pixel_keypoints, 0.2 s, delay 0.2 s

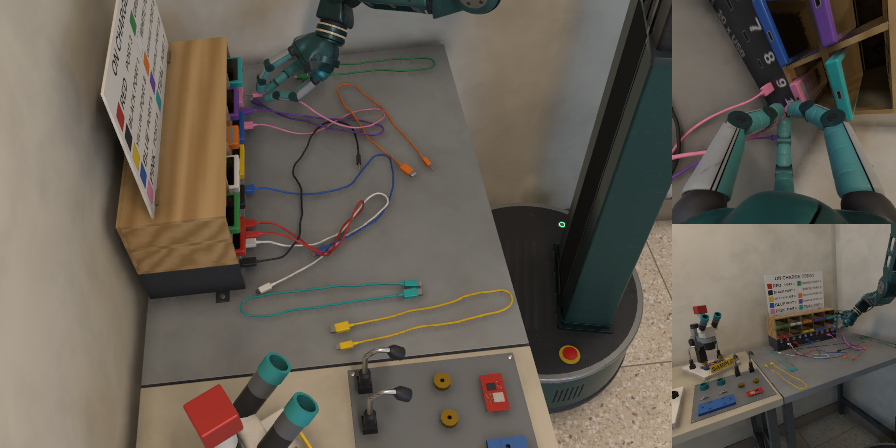R -132 -259 1443, -79 52 33, -49 -86 17, 6, tips 0 -9 153, 11 7 152, -11 6 152. Base. Camera 1058, -6 -62 -78

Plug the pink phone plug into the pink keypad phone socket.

R477247500432308500427295500t500502499i500500500m503498498
